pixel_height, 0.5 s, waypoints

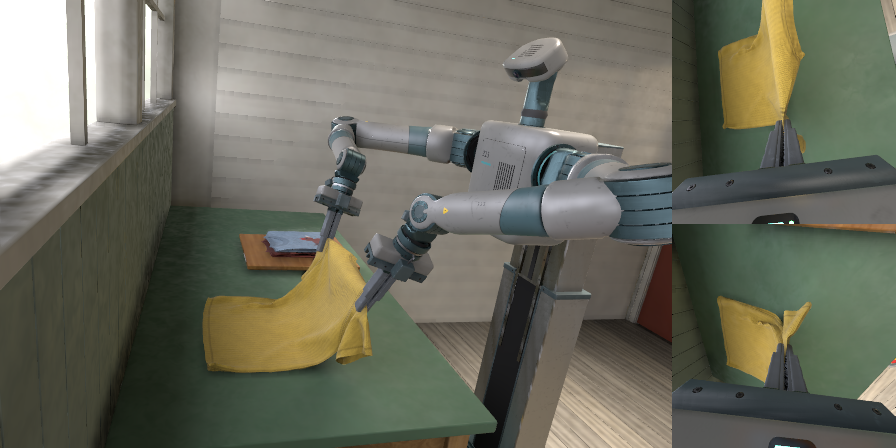R 16 429 1232, -20 91 -37, 91 31 26, 3. L 111 428 897, -37 89 25, 92 31 26, 3. Base. Camera 590, 3 28 96, 99 -12 0

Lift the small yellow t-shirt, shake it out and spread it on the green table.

R340264112501500503497 L385325112499500503498 B500500500
